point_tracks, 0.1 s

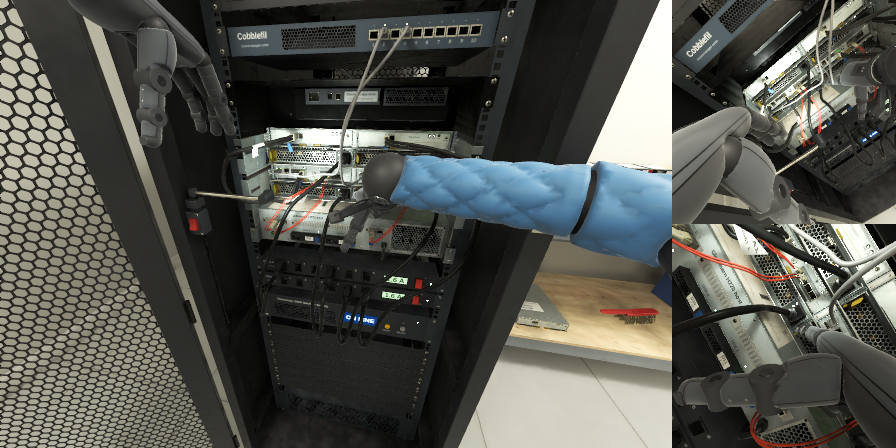R 86 4 557, 26 68 69, -20 -66 73, 82, tips 94 -7 95, 33 142 97, 6 40 64, -13 37 59. L -177 -117 302, 0 90 44, -20 43 -88, 96, tips 17 13 122, 29 -106 123, 6 -107 125, -18 -107 121. Camera 230, 0 -90 -44
0: (363.5, 182.9, 0.475)
1: (380.3, 240.6, 0.520)
2: (366.5, 210.7, 0.594)
3: (0.094, -0.007, 0.095)
4: (0.033, 0.142, 0.097)
5: (0.006, 0.040, 0.064)
6: (-0.013, 0.037, 0.059)
10: (160.8, 1.6, 0.249)
11: (150.7, 132.8, 0.251)
12: (220.3, 124.2, 0.353)
13: (0.017, 0.013, 0.122)
14: (0.029, -0.106, 0.123)
15: (0.006, -0.107, 0.125)
16: (-0.018, -0.107, 0.121)

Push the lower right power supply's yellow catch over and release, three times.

0: (362.8, 183.3, 0.471)
1: (379.5, 241.3, 0.517)
2: (366.3, 211.4, 0.589)
4: (0.033, 0.140, 0.099)
10: (159.7, -0.1, 0.247)
11: (149.7, 132.1, 0.249)
12: (219.8, 123.5, 0.351)
